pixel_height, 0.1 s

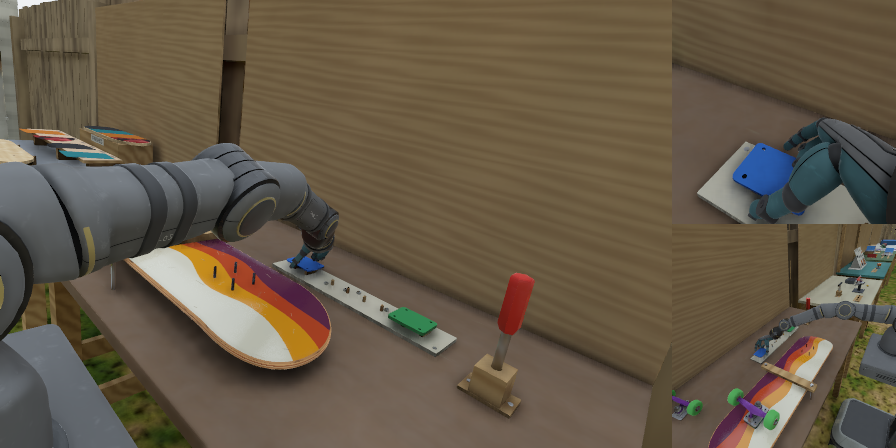R -21 350 868, -41 83 37, 67 0 75, 47, tips 13 -1 104, 12 80 105, 5 36 62. Base. Camera 377, 4 28 96, 99 -14 0

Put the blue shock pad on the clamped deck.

R306261026500500500501t500500499i500500500m500500500 B500500500
